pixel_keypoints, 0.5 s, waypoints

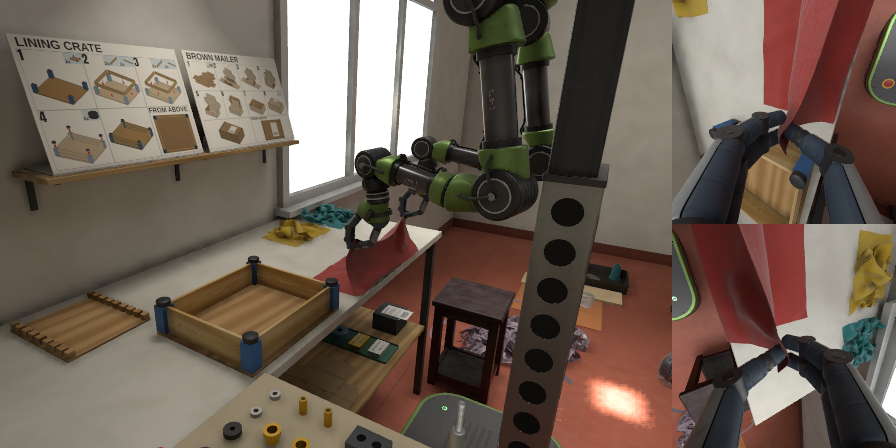R 241 -37 1478, -44 74 51, -73 -62 28, 0, tips 0 -6 145, 12 6 147, -12 6 147. L 50 56 1179, -43 74 51, 73 62 -28, 0, tips 0 5 145, 12 -6 147, -12 -5 147. Base. Camera 553, 2 -95 -31

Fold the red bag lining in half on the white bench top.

R585443502570486502565481502t500515492i500488494m500487494 L536480503520535501513525503t500486493i500512494m500513494 B500500500
